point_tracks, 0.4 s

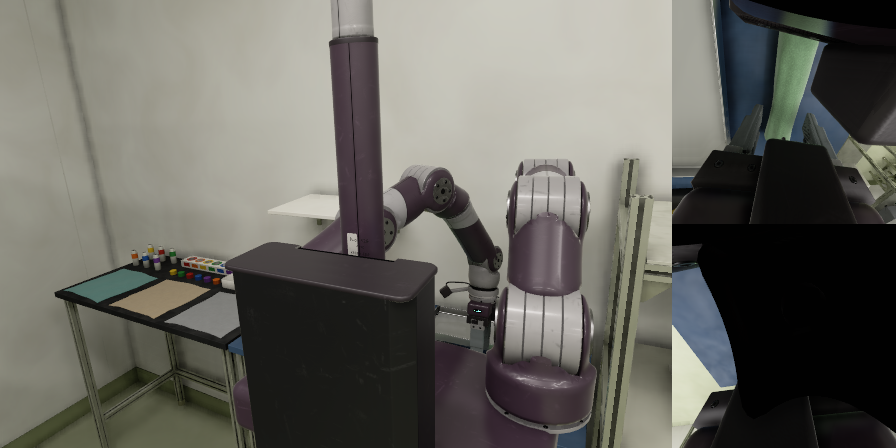R 443 322 1012, 7 96 28, 51 -27 81, 0. L 349 299 1072, 0 99 15, -51 13 -85, 59. Base. Camera 1480, -6 -96 -27
0: (531.9, 316.6, 0.979)
1: (528.1, 366.0, 1.004)
2: (529.5, 361.4, 1.021)
10: (481.7, 299.0, 1.054)
11: (475.0, 352.8, 1.038)
12: (482.7, 340.9, 1.105)
base: (0.000, 0.000, 0.000)

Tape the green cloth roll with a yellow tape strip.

0: (531.8, 317.5, 0.979)
1: (528.0, 367.0, 1.004)
2: (529.4, 362.4, 1.020)
10: (478.9, 292.6, 1.049)
11: (472.7, 346.0, 1.040)
12: (480.1, 334.1, 1.102)
